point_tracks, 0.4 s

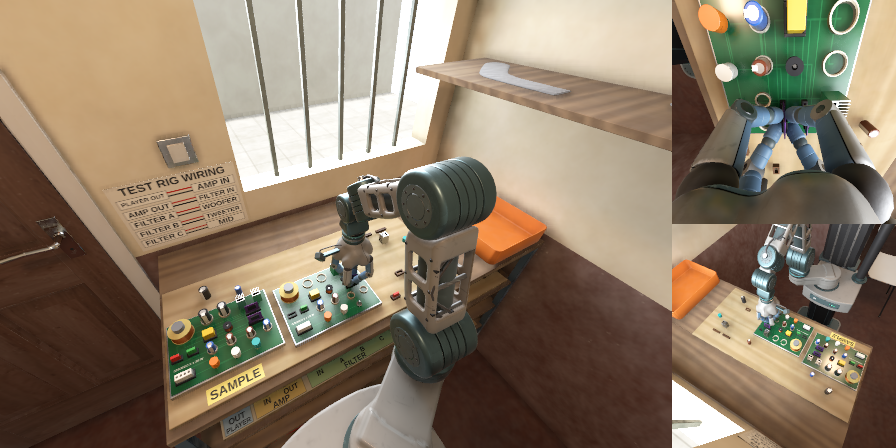R 46 158 804, 1 77 64, 31 -61 73, 11, tips 0 -14 156, 15 0 157, 0 16 156, -14 0 156. Base. Camera 713, 0 -76 -65
0: (351.9, 247.5, 0.727)
1: (349.2, 280.3, 0.792)
2: (352.1, 272.4, 0.815)
3: (0.000, -0.014, 0.156)
4: (0.015, 0.000, 0.157)
5: (0.000, 0.016, 0.156)
6: (-0.014, 0.000, 0.156)
base: (0.000, 0.000, 0.000)

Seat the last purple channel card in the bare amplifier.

0: (352.0, 246.8, 0.726)
1: (349.8, 278.2, 0.796)
2: (351.6, 273.1, 0.810)
3: (0.000, -0.007, 0.152)
4: (0.000, 0.000, 0.148)
5: (0.000, 0.003, 0.149)
6: (0.000, 0.000, 0.149)
